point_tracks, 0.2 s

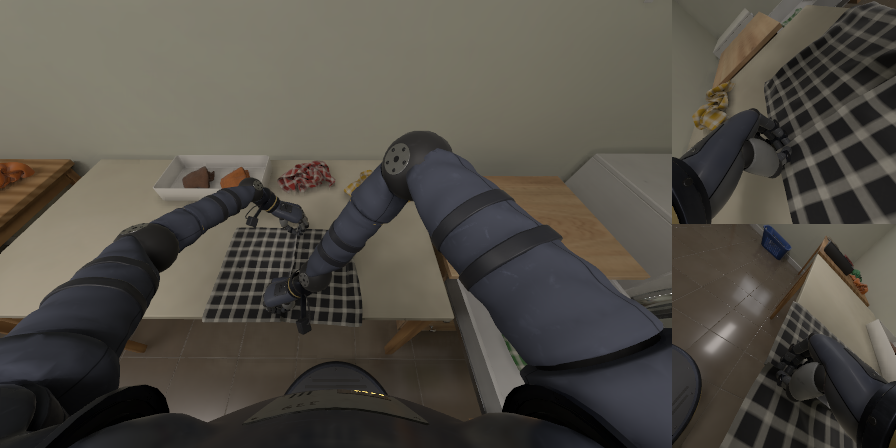R -151 244 643, -1 62 79, -100 -1 0, 0, tips 17 45 120, 21 59 124, 4 58 123, -13 59 122, -28 61 109. L -146 30 810, 1 62 79, -100 0 1, 0, tips 17 -46 119, 21 -60 124, 4 -61 124, -13 -61 121, -28 -62 109. Base. Head 0 52. Camera 1470, 0 -62 -79
0: (273.5, 292.4, 0.548)
1: (285.7, 308.1, 0.643)
2: (278.7, 308.0, 0.643)
3: (0.017, 0.045, 0.120)
4: (0.021, 0.059, 0.124)
5: (0.004, 0.058, 0.123)
6: (-0.013, 0.059, 0.122)
7: (-0.028, 0.061, 0.109)
10: (288.8, 209.3, 0.715)
11: (291.7, 231.3, 0.810)
12: (297.2, 231.4, 0.810)
13: (0.017, -0.046, 0.119)
14: (0.021, -0.060, 0.124)
15: (0.004, -0.061, 0.124)
16: (-0.013, -0.061, 0.121)
17: (-0.028, -0.062, 0.109)
base: (0.000, 0.000, 0.000)
head: (-0.001, 0.907)

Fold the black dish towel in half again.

0: (273.6, 292.6, 0.550)
1: (285.8, 308.3, 0.645)
2: (278.9, 308.1, 0.645)
3: (0.016, 0.042, 0.121)
4: (0.021, 0.058, 0.124)
5: (0.004, 0.059, 0.124)
6: (-0.013, 0.057, 0.122)
7: (-0.028, 0.059, 0.109)
10: (288.9, 209.9, 0.718)
11: (291.3, 231.8, 0.813)
12: (297.8, 231.9, 0.812)
13: (0.016, -0.040, 0.122)
14: (0.021, -0.059, 0.124)
15: (0.004, -0.060, 0.125)
16: (-0.013, -0.059, 0.121)
17: (-0.028, -0.060, 0.109)
head: (-0.001, 0.909)
